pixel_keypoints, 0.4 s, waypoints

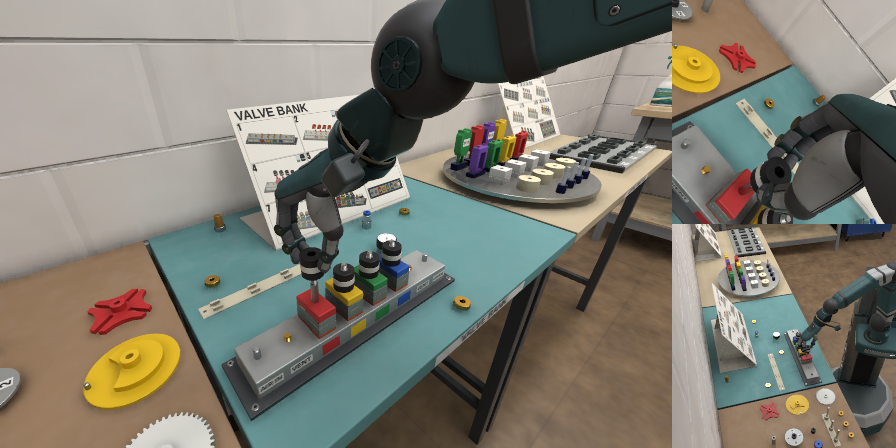R -30 38 379, 1 88 48, -77 -30 57, 22, tips 15 27 124, 24 63 125, 7 63 125. Base. Camera 360, -2 -88 -47

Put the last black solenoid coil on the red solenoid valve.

R469429533483572539467560516t500511498i499496499m500494498 B500500500
